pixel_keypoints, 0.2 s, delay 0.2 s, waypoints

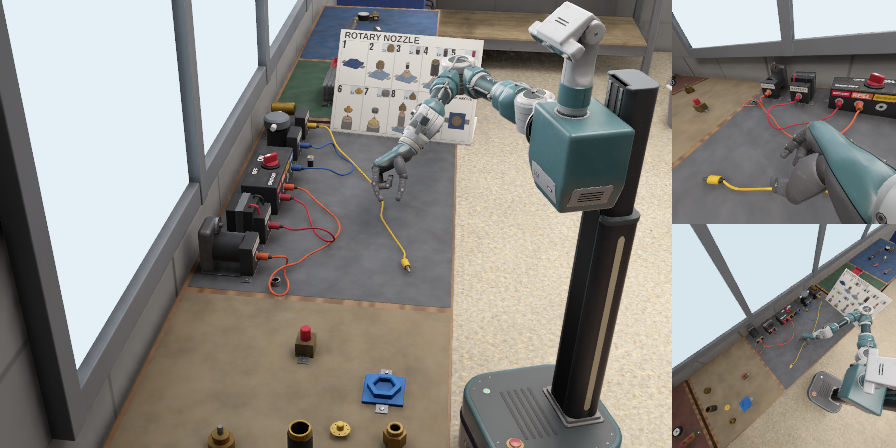R 133 -69 2103, 3 98 -20, -100 3 0, 16, tips 15 25 124, 15 69 125, 6 43 74, -10 40 66, -22 39 59. Base. Camera 1128, 0 -86 -52

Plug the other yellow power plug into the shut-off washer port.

R558436464570507464558509463t500500500i500500500m500500499r500501499l500500499 B500500500
